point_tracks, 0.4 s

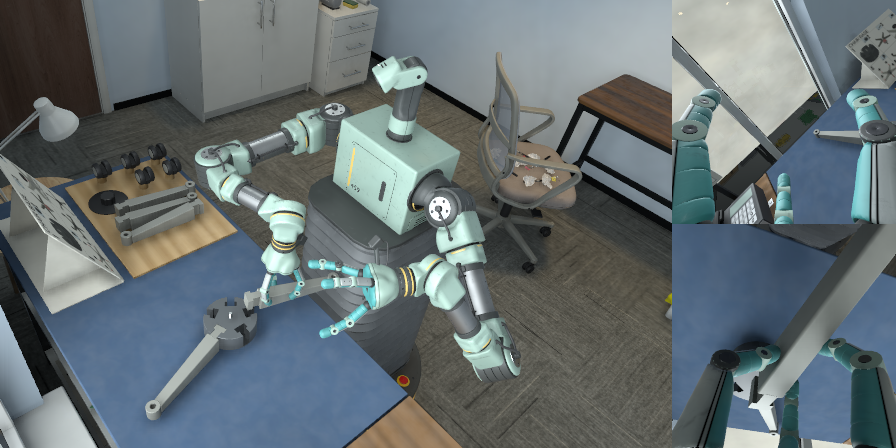R -155 168 1402, -18 77 61, 46 61 -64, 51, tips 0 -13 144, 32 30 147, -32 31 147. L -26 136 1062, -97 12 -19, -22 -64 73, 142, tips 0 82 147, 71 -41 147, -71 -41 147. Base. Camera 1172, 12 -74 -66
0: (280.7, 253.8, 1.329)
1: (269.8, 278.6, 1.425)
2: (280.5, 297.7, 1.379)
3: (0.000, -0.013, 0.144)
4: (0.032, 0.030, 0.147)
5: (-0.032, 0.031, 0.147)
10: (380.4, 284.0, 1.085)
11: (313.8, 263.6, 1.121)
12: (330.7, 324.7, 1.002)
13: (0.000, 0.082, 0.147)
14: (0.071, -0.041, 0.147)
15: (-0.071, -0.041, 0.147)
base: (0.000, 0.000, 0.000)

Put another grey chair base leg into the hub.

0: (276.5, 252.7, 1.341)
1: (270.0, 282.8, 1.427)
2: (278.3, 296.2, 1.387)
3: (0.000, 0.008, 0.131)
4: (0.031, 0.018, 0.147)
5: (-0.032, 0.019, 0.147)
10: (380.5, 284.0, 1.085)
11: (313.9, 263.6, 1.121)
12: (330.8, 324.6, 1.002)
